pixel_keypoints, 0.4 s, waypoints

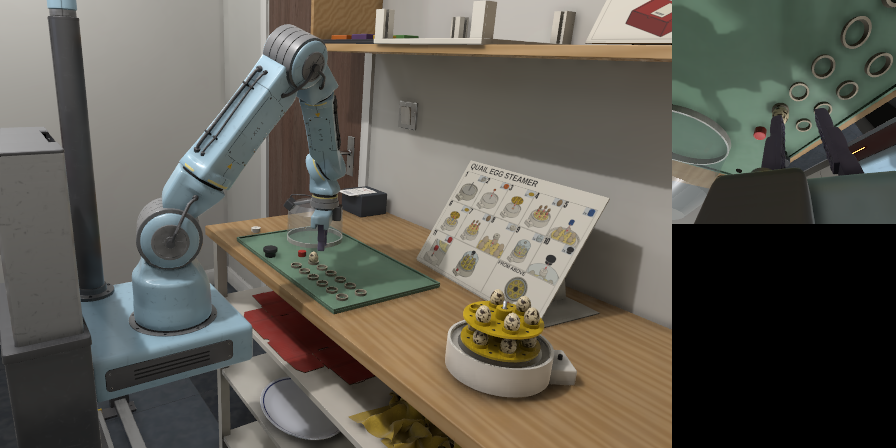R -32 43 1345, -4 96 29, -12 29 -95, 32. Base. Camera 514, 4 -95 -30

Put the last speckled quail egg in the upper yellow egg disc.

R480454520480517519477527520 B500500500
